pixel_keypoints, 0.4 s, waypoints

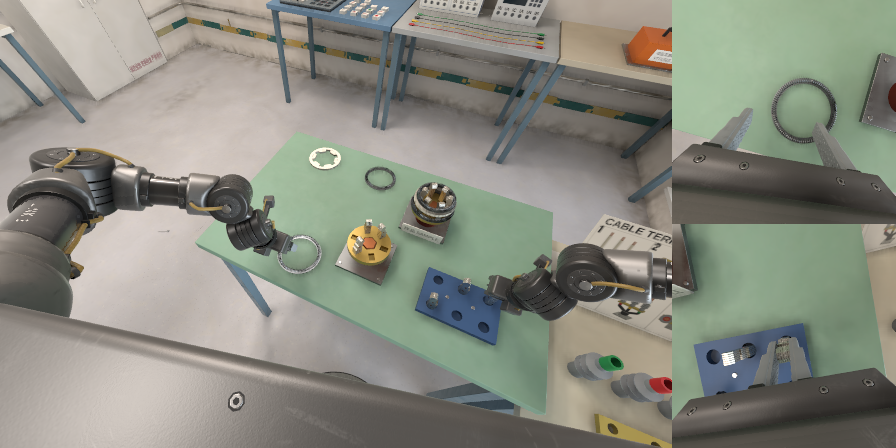R 424 183 708, 16 25 96, 91 34 -24, 15. L -162 52 773, 9 19 98, 93 34 -15, 84. Base. Camera 757, 0 -57 -82

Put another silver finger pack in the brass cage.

R682575422651577434659580441 L428516500 B500500500
